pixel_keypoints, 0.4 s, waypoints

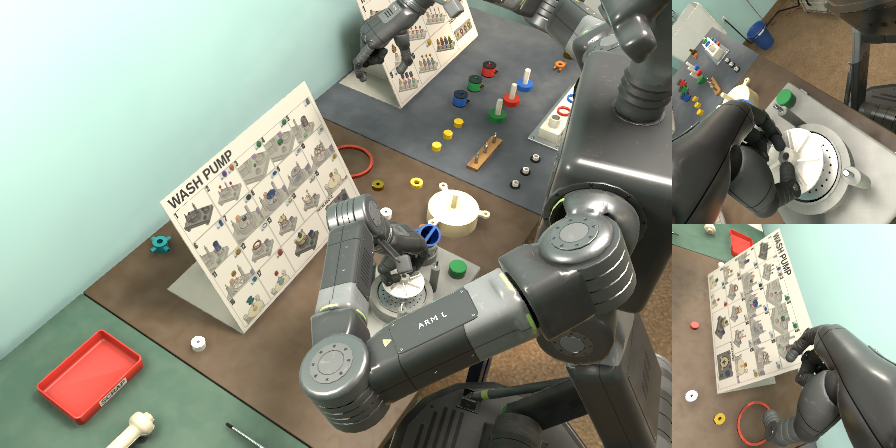R 88 -285 1360, -1 70 72, -94 23 -25, 41, tips 15 8 117, 15 85 119, 6 44 74, -10 40 66, -21 39 59. L 120 96 1292, -1 70 71, -81 41 -42, 6, tips 18 -31 107, 19 -61 108, 6 -45 63, -10 -42 56, -22 -42 51. Base. Camera 1927, 1 -69 -72

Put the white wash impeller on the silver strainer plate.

R549191500t499500500i500500500m500500500r500499500l500500499 L570514505560586506568578503t501492496i502510494m500500500r500500500l501500500 B500500500
